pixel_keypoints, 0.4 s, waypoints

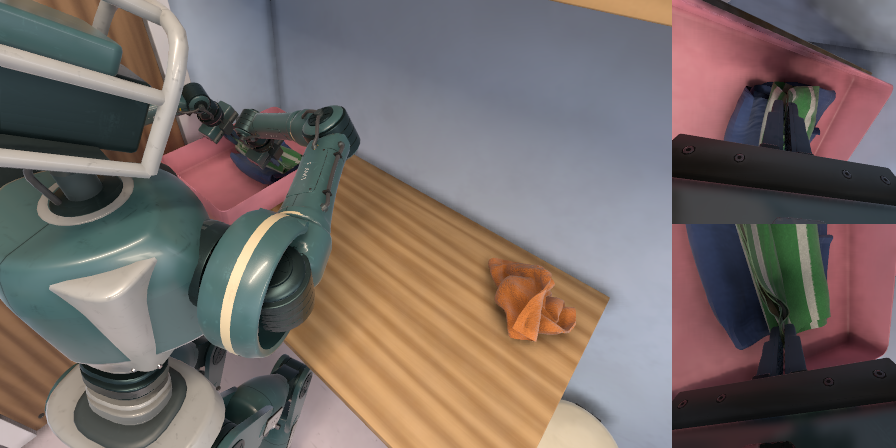R -175 -188 1056, 15 23 96, 55 -83 12, 4. L -319 -267 1130, 23 29 93, 55 -83 13, 4. Base. Camera 1475, 2 -69 -72

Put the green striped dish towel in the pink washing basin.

R424382504438412504441406503 L377345504399374503396380504 B500500500
